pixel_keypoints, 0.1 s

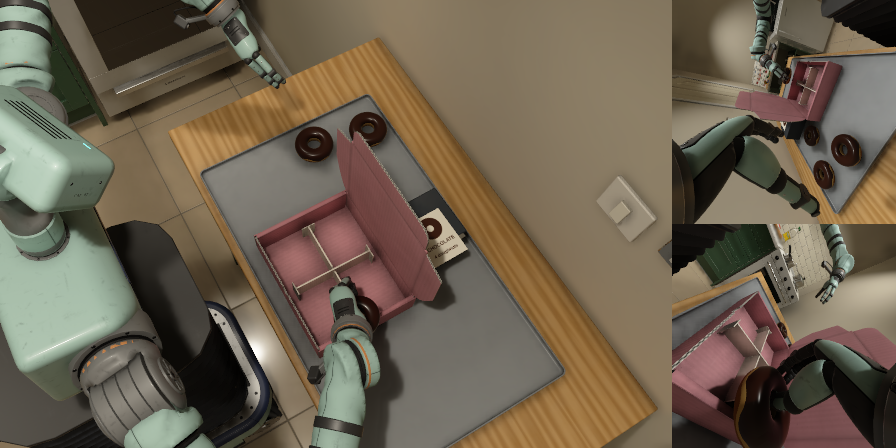R 28 139 1123, 27 10 96, -31 -93 18, 22, tips 13 21 105, 18 56 105, 3 54 105. L -130 -299 1195, 47 24 85, -44 -77 46, 81, tips 13 10 103, 18 -89 104, 3 -89 105. Base. Camera 1192, 1 -41 -91

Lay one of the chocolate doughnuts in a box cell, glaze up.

R472600516496609515492587512t500506499i500497499m500498500 L392215500420236500441288500 B500500500
